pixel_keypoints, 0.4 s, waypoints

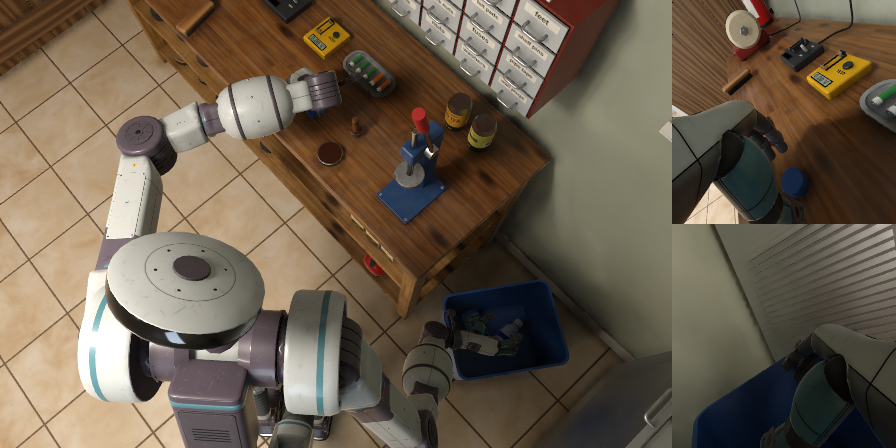R 549 342 1931, 72 -31 62, 67 57 -48, 86, tips 22 6 153, 30 115 155, 6 110 154. L -70 -351 1684, 7 33 94, 60 74 -30, 70, tips 21 -13 153, 30 -104 154, 5 -103 154. Camera 2307, -6 -33 -94

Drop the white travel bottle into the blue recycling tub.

R645676496651636499679671497t500497500i500500500m500504500 L469271481482322483465294482t500500500i500501500m500500500
